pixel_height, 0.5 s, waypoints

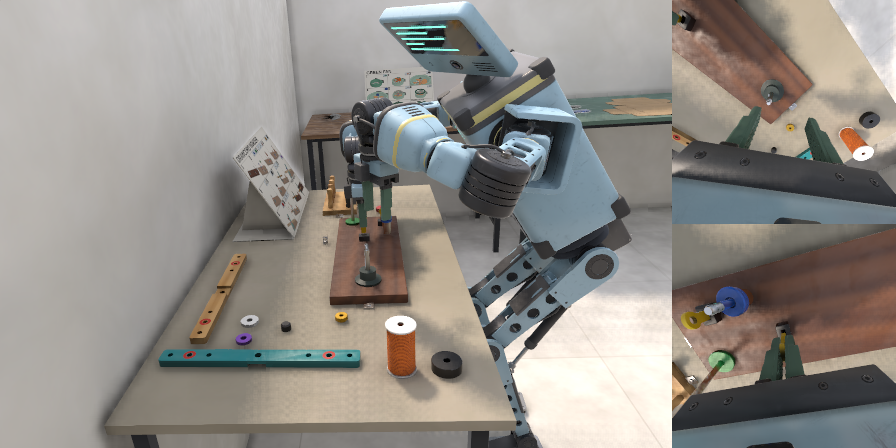R 39 538 1295, 1 100 0, -5 0 -100, 6. L 64 406 1042, 0 100 -1, 46 0 -89, 62. Base. Camera 617, -3 38 92, 100 7 0

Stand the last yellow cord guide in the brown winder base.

R363222075500500500494
